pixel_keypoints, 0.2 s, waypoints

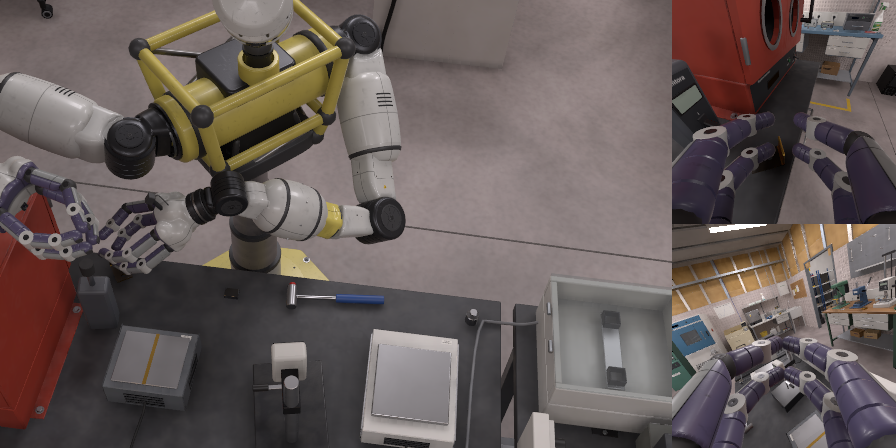R -486 22 1616, 86 46 -23, -51 81 -28, 0, tips 29 -13 235, 29 9 235, -29 11 236, -29 -11 236. L -559 61 2140, -89 40 22, -20 -77 60, 30, tips 29 28 235, 29 -28 234, -29 -28 234, -29 28 234. Camera 1792, 4 -62 -78

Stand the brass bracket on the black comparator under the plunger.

R197473500249507501241524500t500503499i500495498m500494498r500505497 L318506500278525499279544501t500500499i500500500m500500500r500500500
